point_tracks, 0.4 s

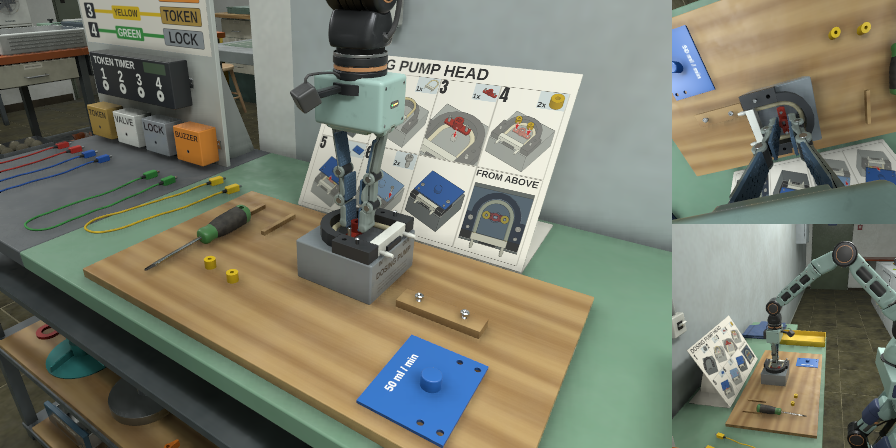R 29 -15 653, 0 89 46, -82 -26 51, 16. Base. Camera 1191, 0 -89 -45
0: (358.1, 124.1, 0.598)
1: (367.7, 215.0, 0.644)
2: (345.4, 208.4, 0.662)
base: (0.000, 0.000, 0.000)

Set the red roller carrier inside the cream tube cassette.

0: (358.0, 127.3, 0.600)
1: (365.8, 217.2, 0.647)
2: (347.1, 211.6, 0.662)
